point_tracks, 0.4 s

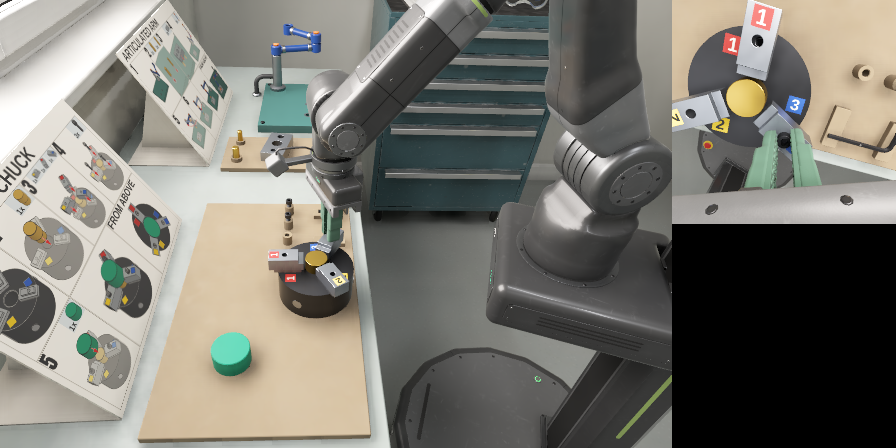R -9 10 763, -4 77 64, -41 -59 69, 12. Base. Camera 602, 4 -77 -64
0: (332.2, 168.3, 0.686)
1: (333.6, 235.1, 0.752)
2: (326.0, 223.6, 0.774)
base: (0.000, 0.000, 0.000)

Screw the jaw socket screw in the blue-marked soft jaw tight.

0: (332.4, 168.3, 0.686)
1: (335.1, 237.0, 0.748)
2: (325.1, 221.9, 0.777)
